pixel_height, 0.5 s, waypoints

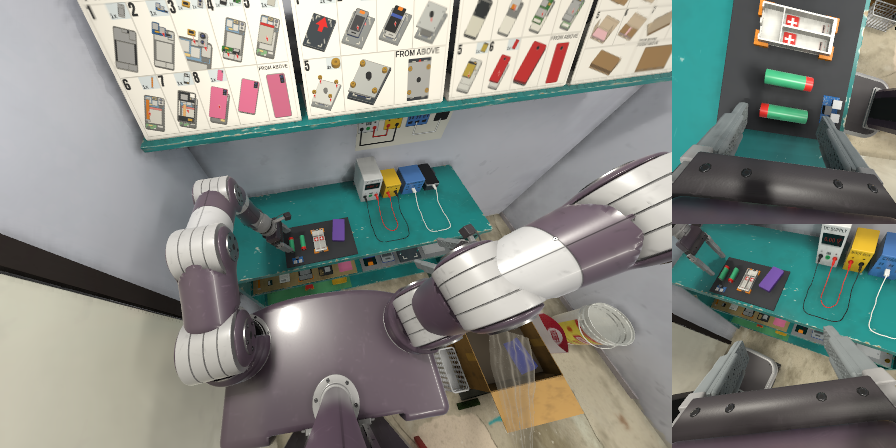R 278 606 268, -43 73 53, 76 -3 65, 94. L -208 863 443, 38 92 8, 21 0 -98, 86. Base. Camera 932, 0 85 52, 100 0 0

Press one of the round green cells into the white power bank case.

R430252326 L288241055500501500496 B500500500
